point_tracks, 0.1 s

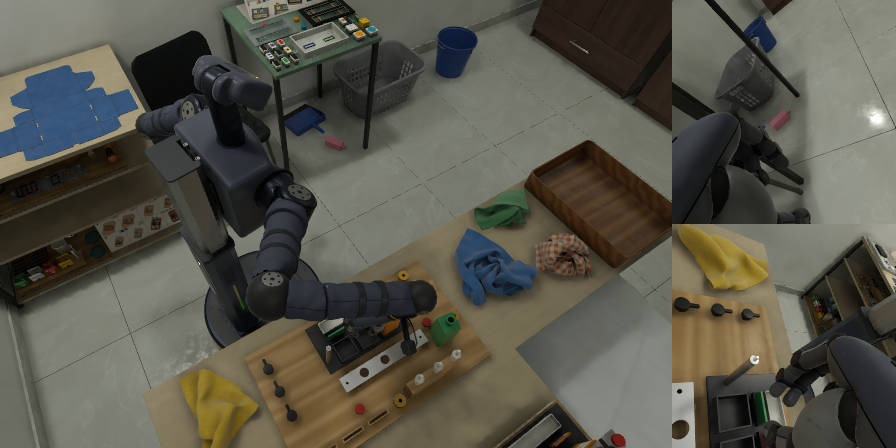R 69 265 1066, -1 55 84, -100 -8 4, 20, tips 14 29 124, 23 65 125, 6 64 125, -10 40 66, -21 39 60. L -356 -183 1906, 10 43 90, -67 70 -27, 24, tips 15 -19 124, 15 -74 125, 6 -44 74, -10 -40 66, -22 -39 60. Base. Camera 2056, 1 -55 -83
0: (366.1, 312.2, 0.966)
1: (370.8, 331.0, 1.065)
2: (354.7, 329.6, 1.067)
3: (0.014, 0.029, 0.124)
4: (0.023, 0.065, 0.125)
5: (0.006, 0.064, 0.125)
6: (-0.010, 0.040, 0.066)
7: (-0.021, 0.039, 0.060)
10: (246.8, 166.6, 1.798)
11: (250.9, 184.9, 1.900)
12: (258.0, 178.2, 1.911)
13: (0.015, -0.019, 0.124)
14: (0.015, -0.074, 0.125)
15: (0.006, -0.044, 0.074)
16: (-0.010, -0.040, 0.066)
17: (-0.022, -0.039, 0.060)
base: (0.000, 0.000, 0.000)

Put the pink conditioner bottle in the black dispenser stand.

0: (366.9, 311.6, 0.967)
1: (371.5, 330.5, 1.066)
2: (355.4, 329.1, 1.068)
10: (247.2, 166.6, 1.799)
11: (251.1, 185.0, 1.901)
12: (258.3, 178.2, 1.913)
base: (0.020, 0.000, 0.000)
